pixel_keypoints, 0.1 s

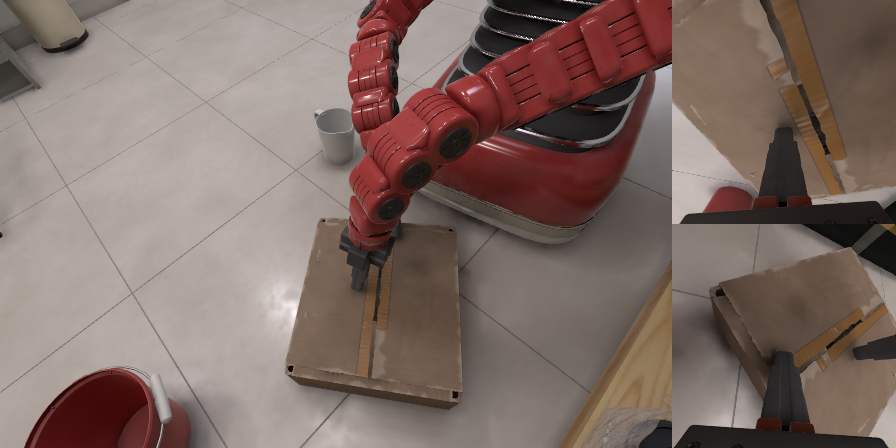R 125 12 692, 22 93 31, -73 36 -58, 0. L 41 114 636, -8 69 72, 87 39 -28, 0. Camera 730, -12 -56 -82

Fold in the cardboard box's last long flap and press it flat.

R553421512566501513560507513 L537524517532586516523580516
